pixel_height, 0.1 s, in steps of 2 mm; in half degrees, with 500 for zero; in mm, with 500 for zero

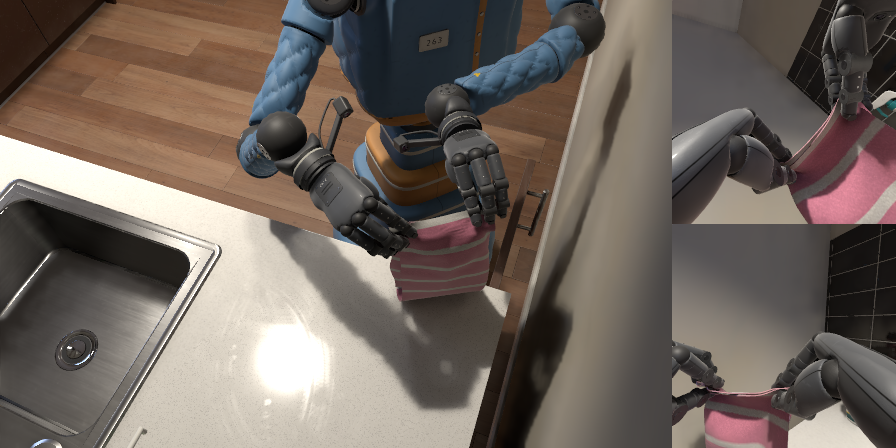R 39 642 419, 73 63 -26, 12 -50 -86, 0, tips 16 35 124, 24 48 124, 6 49 125, -13 48 120. L 145 649 447, 20 44 -88, 3 89 45, 0, tips 15 -36 125, 24 -50 125, 6 -51 125, -13 -48 121. Camera 1817, -7 82 56, 100 8 0

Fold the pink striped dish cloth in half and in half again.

R405237589500495500500t502516495i499494497m500496498r500499500 L480217584500504500500t502485495i499509497m500503498r500500500
